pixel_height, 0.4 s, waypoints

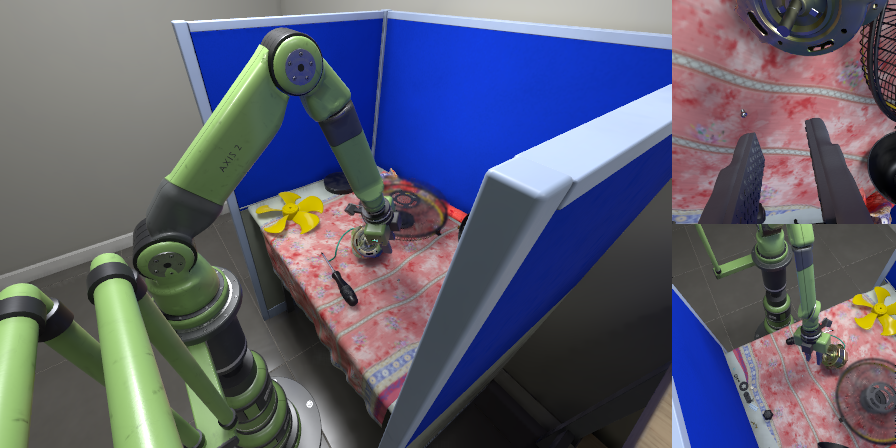R 142 532 534, 34 92 19, 29 -29 91, 30. Camera 646, 0 65 76, 100 0 0

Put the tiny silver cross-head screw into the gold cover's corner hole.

R394257085483445513500
